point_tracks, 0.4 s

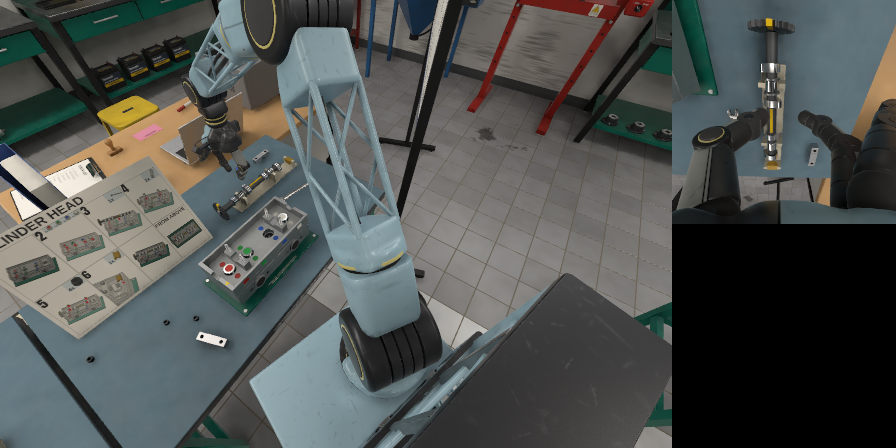R -340 -180 951, -1 62 79, -82 -46 35, 38, tips 0 -32 176, 30 123 159, 0 30 178, -30 125 157. Base. Camera 780, 0 -61 -79
0: (222.2, 138.3, 0.856)
1: (239.0, 172.4, 0.941)
2: (226.9, 165.5, 0.961)
3: (0.000, -0.032, 0.176)
4: (0.030, 0.123, 0.159)
5: (0.000, 0.030, 0.178)
6: (-0.030, 0.125, 0.157)
base: (0.000, 0.000, 0.000)

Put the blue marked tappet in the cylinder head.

0: (223.9, 132.8, 0.940)
1: (239.3, 164.4, 1.025)
2: (228.2, 158.1, 1.045)
3: (0.000, -0.033, 0.176)
4: (0.030, 0.125, 0.157)
